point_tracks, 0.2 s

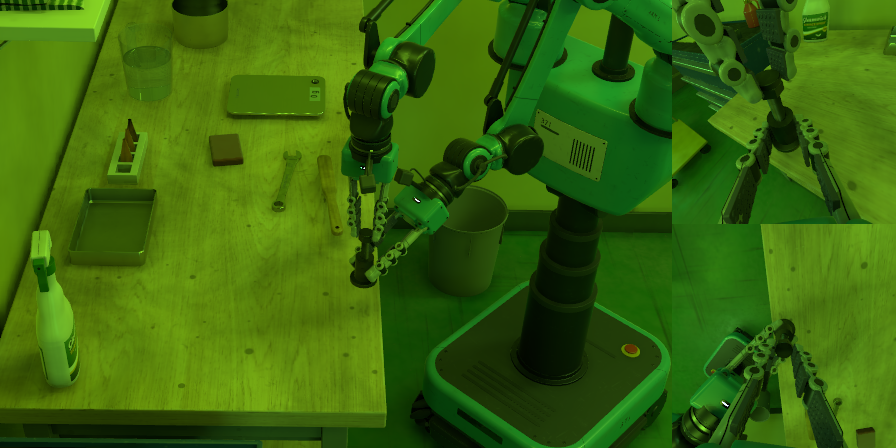R 51 4 1799, -2 79 61, -96 -19 21, 23. L 55 69 1855, -69 71 -13, -63 -49 61, 30. Camera 1275, 2 -79 -61
0: (368.4, 166.5, 1.725)
1: (377.9, 227.9, 1.794)
2: (353.2, 223.0, 1.803)
10: (414.0, 213.5, 1.871)
11: (357.7, 255.6, 1.870)
12: (376.3, 270.4, 1.840)

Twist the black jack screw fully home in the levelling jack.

0: (368.9, 166.9, 1.726)
1: (381.8, 228.6, 1.794)
2: (350.4, 222.9, 1.804)
10: (414.4, 213.0, 1.871)
11: (359.7, 256.4, 1.867)
12: (374.7, 268.4, 1.842)
